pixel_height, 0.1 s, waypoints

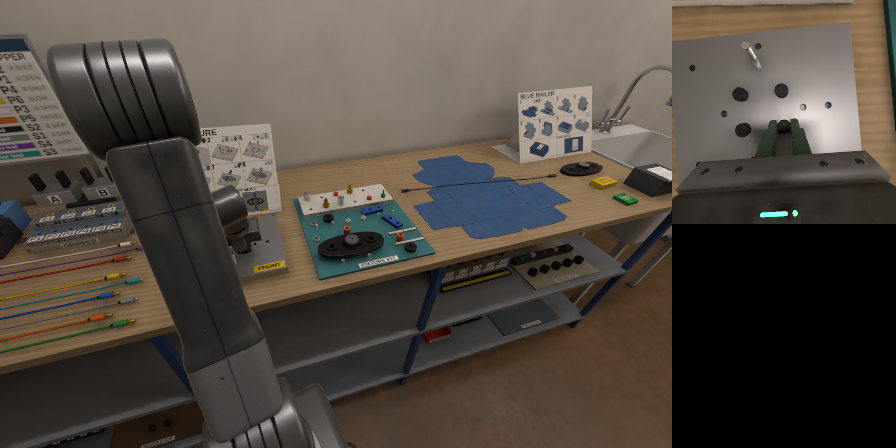R -263 582 601, -11 93 36, 96 0 29, 18. Camera 627, 0 63 77, 100 0 0

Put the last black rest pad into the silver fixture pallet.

R243247044500501500508
